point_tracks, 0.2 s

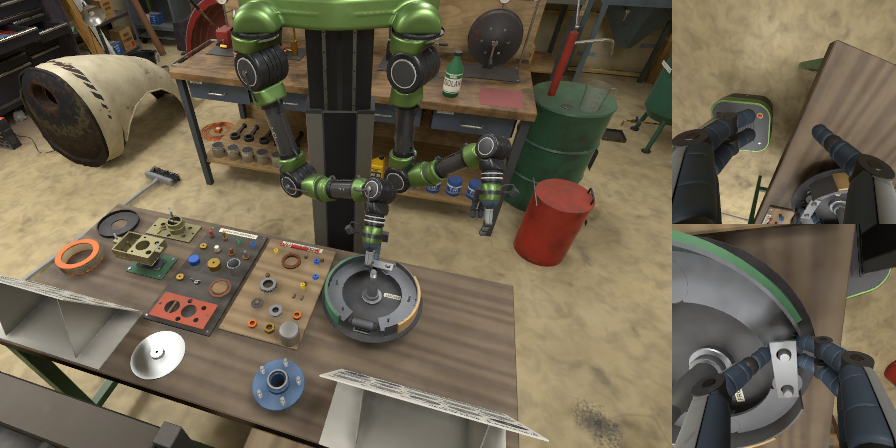R 110 116 1221, 2 73 68, 28 -66 70, 26, tips 0 -22 145, 12 21 147, -12 21 146. L 447 -6 1218, 1 74 68, -5 68 -74, 61, tips 0 40 145, 12 -39 147, -12 -39 147. Base. Camera 998, -1 -73 -68
0: (371.8, 232.7, 1.140)
1: (368.7, 265.8, 1.205)
2: (371.9, 255.0, 1.238)
3: (0.000, -0.022, 0.145)
4: (0.012, 0.021, 0.147)
5: (-0.012, 0.021, 0.146)
10: (488.8, 190.6, 1.137)
11: (481.7, 230.2, 1.188)
12: (476.0, 212.6, 1.248)
13: (0.000, 0.040, 0.145)
14: (0.012, -0.039, 0.147)
15: (-0.012, -0.039, 0.147)
base: (0.000, 0.000, 0.000)

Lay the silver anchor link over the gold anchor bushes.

0: (370.8, 226.6, 1.127)
1: (367.4, 261.1, 1.190)
2: (371.1, 249.0, 1.227)
3: (0.000, -0.025, 0.145)
4: (0.012, 0.024, 0.146)
5: (-0.012, 0.024, 0.146)
10: (488.8, 190.6, 1.137)
11: (481.8, 230.3, 1.188)
12: (476.0, 212.6, 1.248)
13: (0.000, 0.040, 0.146)
15: (-0.012, -0.040, 0.147)
